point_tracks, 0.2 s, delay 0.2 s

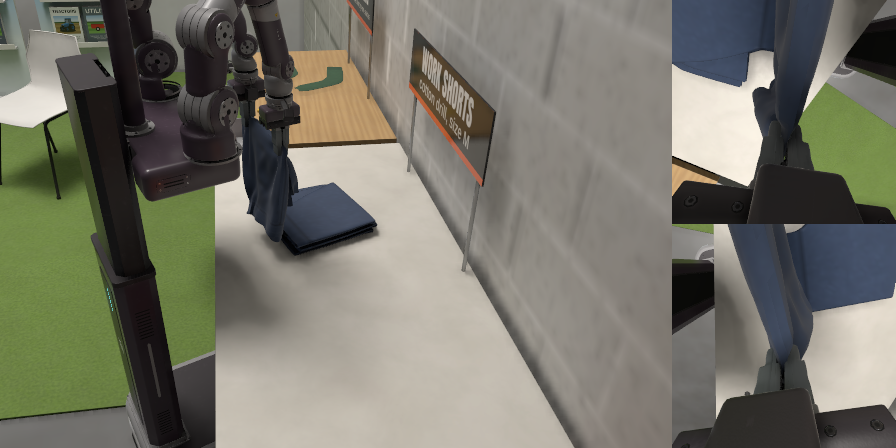R -146 -197 1638, -2 84 55, 87 -26 43, 8. L -252 -295 1785, -3 84 54, -86 26 -44, 8. Base. Camera 1857, 2 -84 -54
0: (278.4, 105.1, 1.572)
1: (274.9, 149.1, 1.632)
2: (284.5, 146.9, 1.644)
10: (244.9, 79.7, 1.720)
11: (242.5, 120.9, 1.779)
12: (251.4, 119.2, 1.791)
base: (0.000, 0.000, 0.000)

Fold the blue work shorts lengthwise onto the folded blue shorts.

0: (278.2, 107.8, 1.575)
1: (275.3, 151.5, 1.635)
2: (284.0, 149.5, 1.646)
10: (244.7, 82.1, 1.724)
11: (242.5, 123.1, 1.783)
12: (250.9, 121.4, 1.795)
